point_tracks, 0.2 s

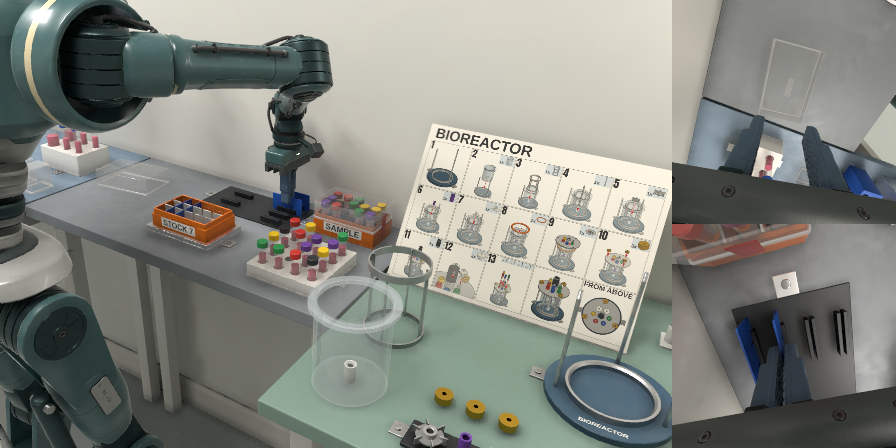R -109 -61 1322, -5 90 44, -49 36 -79, 4. L -498 -284 1372, -5 90 44, -35 40 -85, 40. Base. Camera 578, 5 -90 -44
0: (287.5, 144.9, 1.269)
1: (289.7, 194.0, 1.332)
2: (283.7, 197.5, 1.313)
10: (116.0, 48.6, 1.319)
11: (113.5, 104.3, 1.347)
12: (130.2, 98.5, 1.397)
base: (0.000, 0.000, 0.000)

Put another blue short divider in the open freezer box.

0: (287.4, 144.6, 1.268)
1: (289.2, 194.0, 1.330)
2: (284.2, 196.9, 1.314)
10: (116.0, 48.8, 1.319)
11: (113.6, 104.4, 1.347)
12: (130.3, 98.7, 1.397)
